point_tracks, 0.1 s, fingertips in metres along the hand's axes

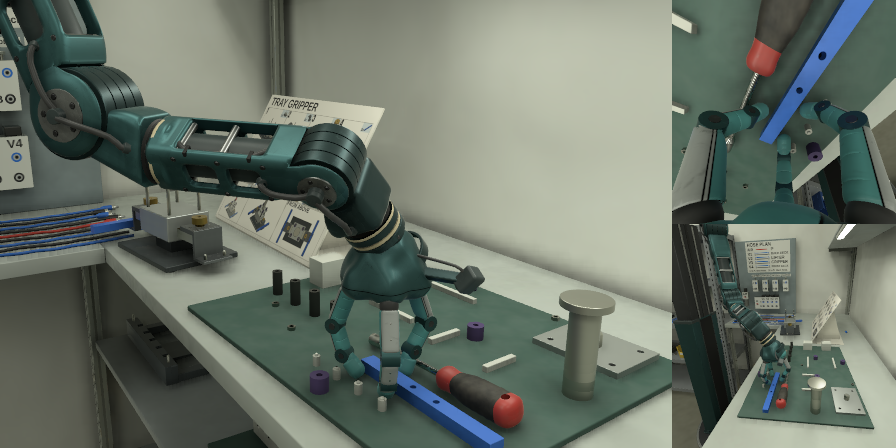R 51 160 716, 0 97 25, -84 14 -52, 44, tips 0 -30 152, 26 15 152, -26 15 152. Base. Camera 361, 0 -97 -26
0: (383.8, 265.2, 0.685)
1: (404.5, 362.6, 0.732)
2: (357.6, 377.4, 0.699)
3 thumb: (0.000, -0.030, 0.152)
4 index: (0.026, 0.015, 0.152)
5 middle: (-0.026, 0.015, 0.152)
base: (0.000, 0.000, 0.000)

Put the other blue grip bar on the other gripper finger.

0: (383.2, 267.0, 0.686)
1: (403.5, 364.4, 0.733)
2: (356.7, 379.0, 0.700)
3 thumb: (0.000, -0.029, 0.153)
4 index: (0.025, 0.015, 0.152)
5 middle: (-0.025, 0.015, 0.152)
